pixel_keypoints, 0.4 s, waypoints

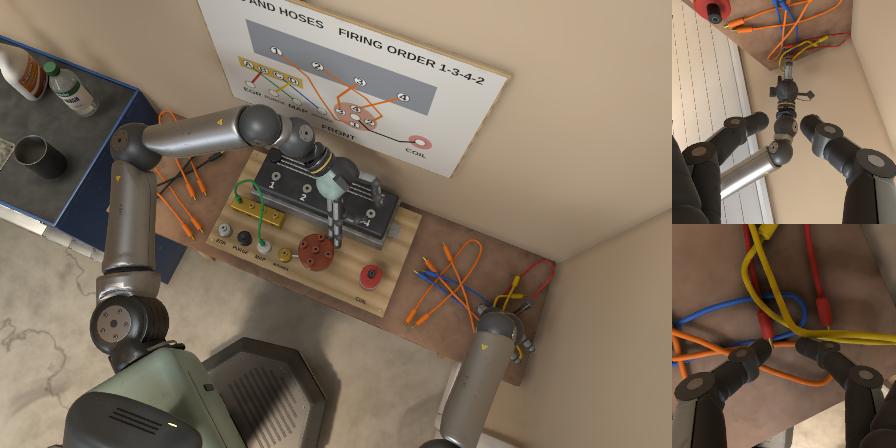R 404 252 1226, 23 13 97, 65 72 -25, 19, tips 0 -20 144, 23 102 130, 0 17 146, -23 102 130. L 73 -31 1037, 65 58 49, 70 -70 -9, 26, tips 0 23 145, 23 -100 131, 0 -21 147, -23 -101 131. Base. Camera 1309, 0 -29 -96

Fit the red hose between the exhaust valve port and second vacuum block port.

R662645497650631498663651497t500498501i500501499m500504500r500501499 L497425501539468501526487500i500498498m500499500r500497497 B500500500
